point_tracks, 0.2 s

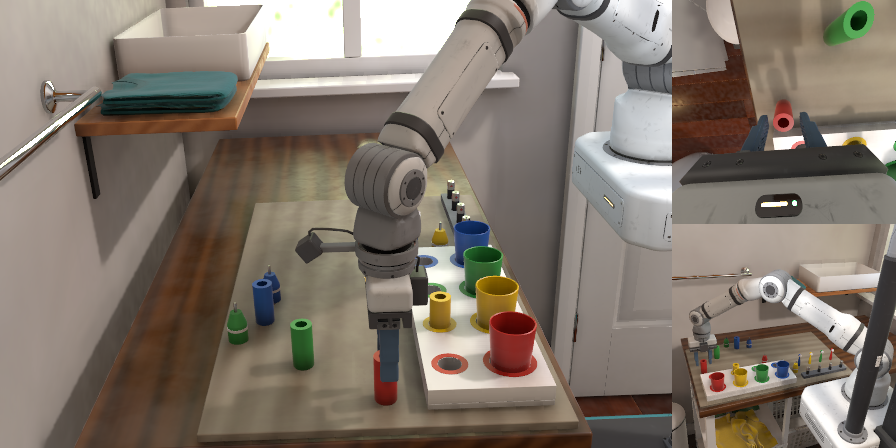R 61 158 886, 4 92 40, -1 -40 92, 45. Base. Camera 570, -4 -92 -40
0: (385.8, 266.0, 0.838)
1: (388.6, 372.6, 0.857)
2: (384.8, 342.0, 0.916)
base: (0.000, 0.000, 0.000)

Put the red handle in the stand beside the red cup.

0: (385.9, 275.0, 0.843)
1: (387.4, 370.8, 0.879)
2: (386.0, 359.1, 0.902)
